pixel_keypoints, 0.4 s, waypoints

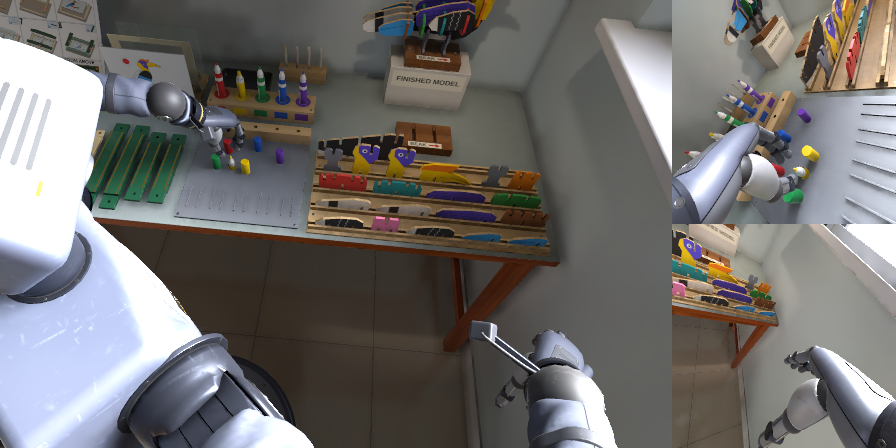R 281 221 663, -7 55 83, 69 -58 44, 96, tips 15 -12 123, 21 106 124, 4 106 125, -13 107 122, -28 104 102. L -259 -180 1057, -6 56 83, -70 57 -43, 23, tips 15 -28 125, 24 -66 126, 6 -66 125, -10 -40 66, -21 -39 59. Base. Camera 1649, 6 -55 -83

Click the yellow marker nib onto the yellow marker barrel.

R723678500 L387348530389408529400397525t500497500i500502500m500502500r500500500l500500500 B500500499
